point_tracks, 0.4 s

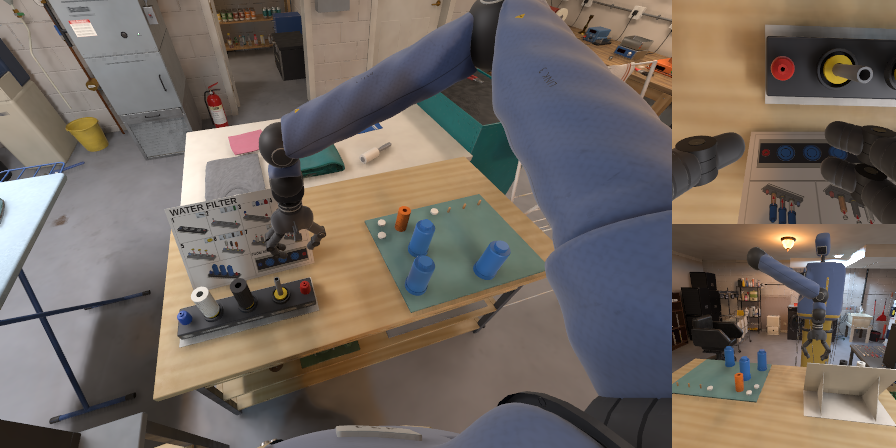R -117 74 850, -1 66 75, -97 17 -17, 60, tips 0 -42 168, 15 41 169, -15 41 169. Head -9 48. Camera 878, 0 -67 -74
0: (291.9, 221.1, 0.759)
1: (309.1, 245.1, 0.856)
2: (282.6, 250.1, 0.843)
3: (0.000, -0.042, 0.168)
4: (0.015, 0.041, 0.169)
5: (-0.015, 0.041, 0.169)
head: (-0.161, 0.835)

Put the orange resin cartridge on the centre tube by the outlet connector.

0: (325.3, 206.8, 0.800)
1: (338.2, 231.3, 0.897)
2: (313.4, 235.9, 0.883)
head: (-0.160, 0.833)
